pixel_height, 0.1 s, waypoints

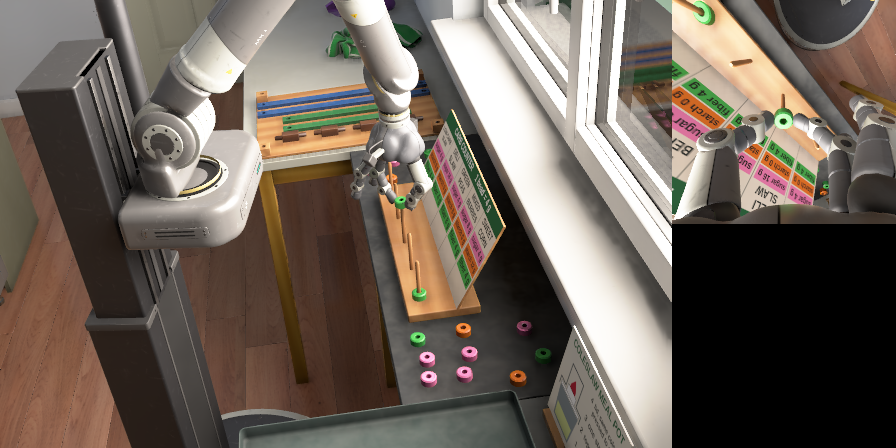R 30 945 1455, 0 100 1, -76 0 64, 23, tips 0 -25 175, 30 94 177, 0 22 177, -30 94 176. Camera 1083, -6 56 82, 99 11 0

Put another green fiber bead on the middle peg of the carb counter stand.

R400202124500499500485t500504498i500500500m500493498r500500500
